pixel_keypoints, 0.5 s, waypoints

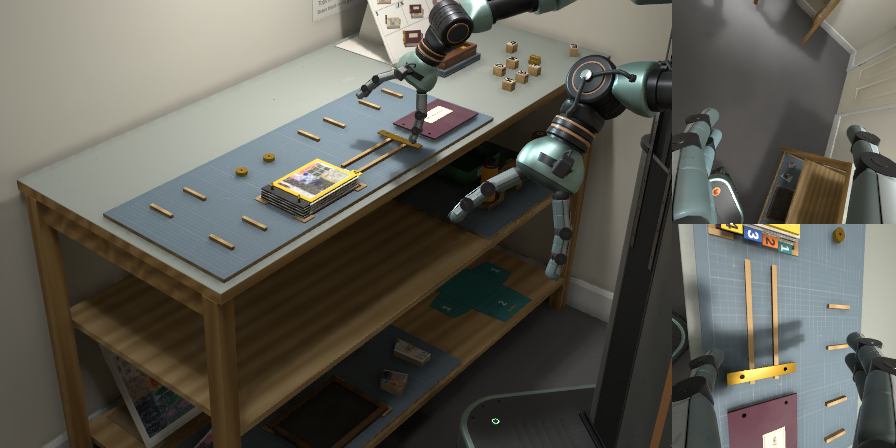R 111 -230 2087, -49 71 51, -71 -67 24, 126, tips 0 -73 146, 12 72 147, -12 73 146. L 229 22 1336, -50 86 7, -86 -51 4, 126, tips 0 75 145, 12 -74 147, -12 -74 147. Base. Camera 1008, 1 -85 -53

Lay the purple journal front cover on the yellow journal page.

R618231578626324549570293562i500500500m500501500 L715406501622481501716564501 B500500500
